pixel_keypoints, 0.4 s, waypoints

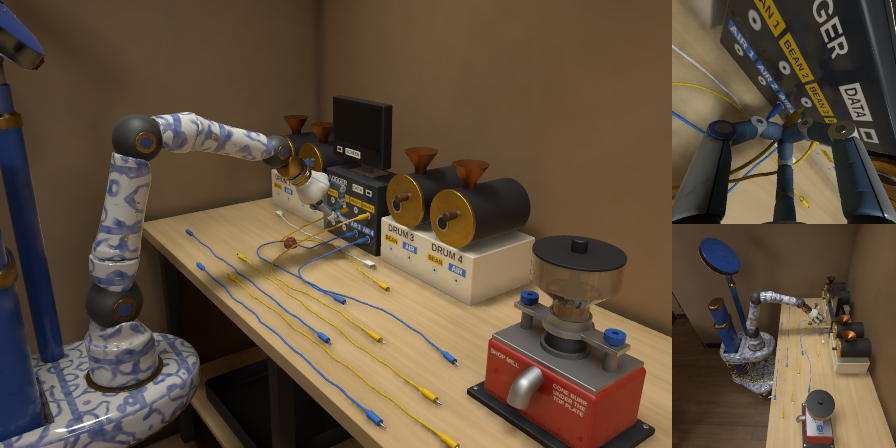R 6 -31 1522, 58 55 60, 76 -10 -64, 1, tips 0 -10 133, 5 3 130, -8 6 134. Base. Camera 599, -1 -94 -34

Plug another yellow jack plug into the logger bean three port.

R477441504503482502507481505t500506496i496498498m508493494 B500500500
